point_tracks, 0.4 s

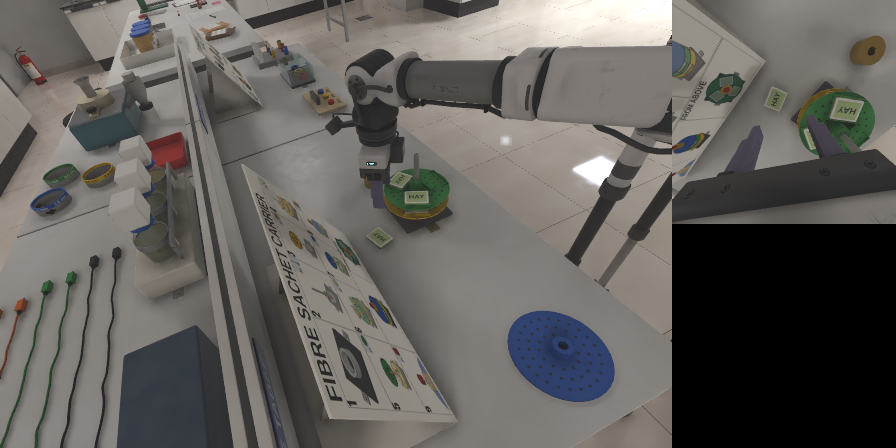R 91 -67 661, 16 69 71, 26 -72 64, 61. Base. Camera 563, -16 -70 -70
0: (376.3, 136.6, 0.576)
1: (377.1, 203.1, 0.635)
2: (384.3, 176.1, 0.687)
base: (0.000, 0.000, 0.000)

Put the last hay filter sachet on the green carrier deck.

0: (371.2, 157.7, 0.602)
1: (385.5, 217.9, 0.659)
2: (367.8, 194.6, 0.715)
